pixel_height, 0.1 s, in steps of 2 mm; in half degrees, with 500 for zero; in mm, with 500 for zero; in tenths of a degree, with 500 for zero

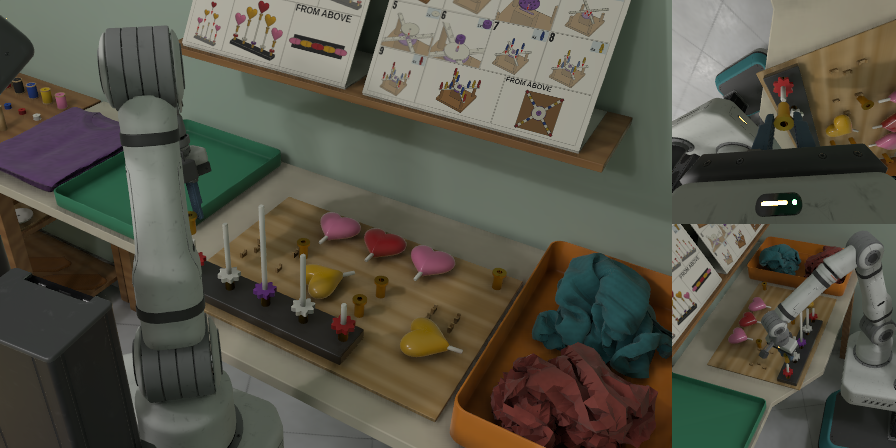R -258 739 1084, 18 96 -20, 73 0 69, 26. Base. Camera 1685, 1 57 82, 100 -2 0

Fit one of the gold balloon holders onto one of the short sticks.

R189216472500500500474
